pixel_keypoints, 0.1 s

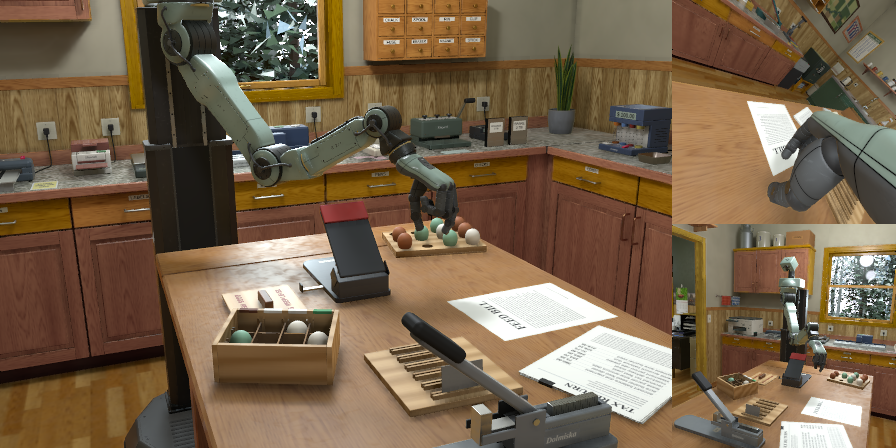R 220 2 1508, -1 98 19, 87 10 -49, 25, tips 19 25 149, 19 88 150, 8 52 89, -14 48 79. Base. Camera 574, -2 -96 -27

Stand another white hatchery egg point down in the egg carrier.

R607415528595489530615493527t500500500i500500500m500500500r500500500 B500500500
